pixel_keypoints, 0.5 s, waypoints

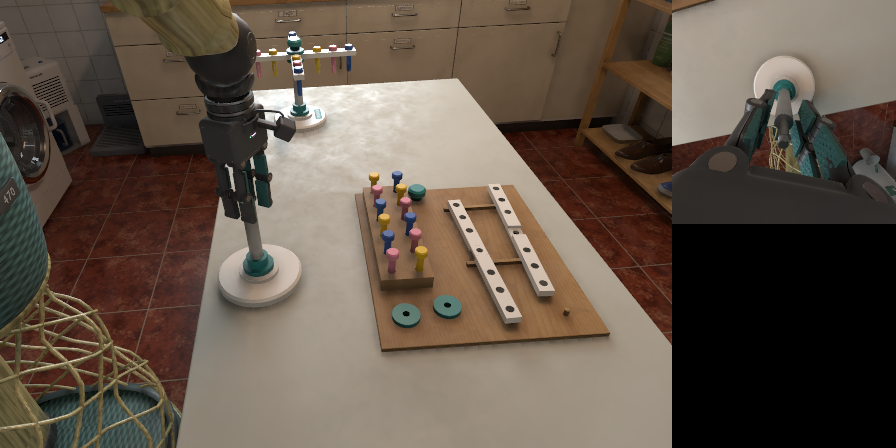R -134 -34 719, 3 78 62, -42 57 -70, 33. Base. Camera 573, -2 -79 -62

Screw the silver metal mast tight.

R399357502404452499419476503 B501500500
